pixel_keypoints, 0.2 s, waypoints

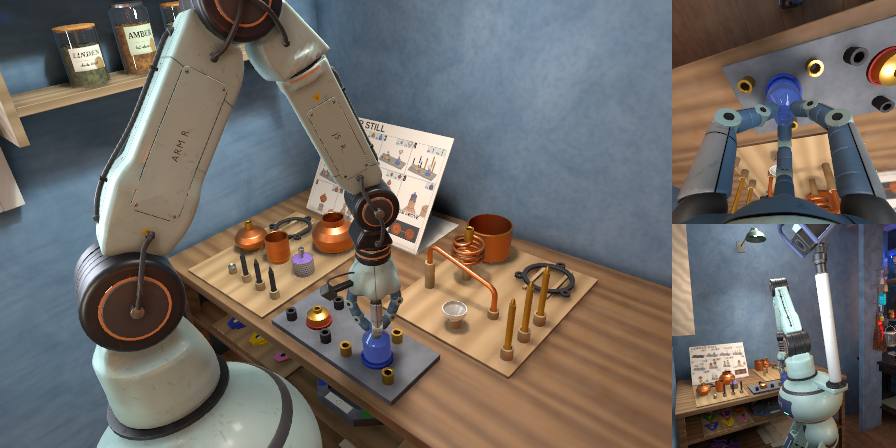R 72 185 886, 7 87 48, -1 -48 88, 17, tips 0 -16 146, 15 8 146, -13 9 145. Base. Camera 1472, -8 -87 -49

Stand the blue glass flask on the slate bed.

R536575507539662513537651499t500510495i488492493m511493494 B500500500
